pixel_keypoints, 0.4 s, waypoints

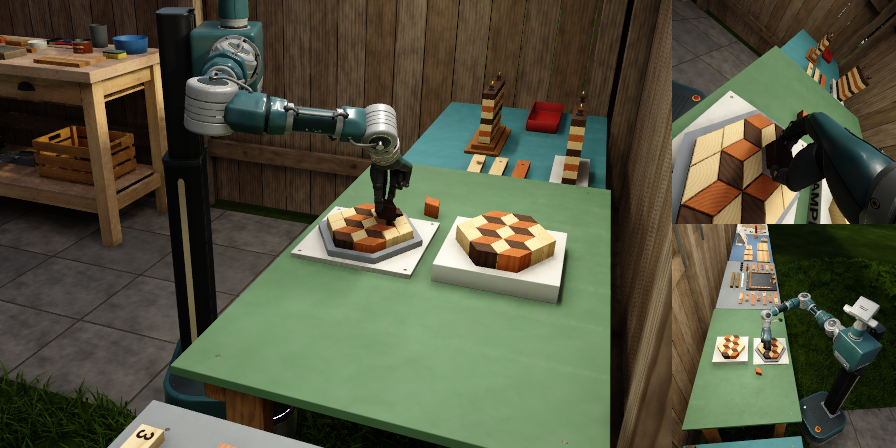R 103 -50 1465, -2 91 42, 36 -38 85, 30, tips 15 24 124, 24 68 126, 6 69 125, -10 41 57, -21 41 52. Base. Camera 650, 1 -91 -41

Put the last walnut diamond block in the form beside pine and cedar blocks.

R548388499543472503548462495t501510498i499493499m500494498r499503498l500500500 B500500500
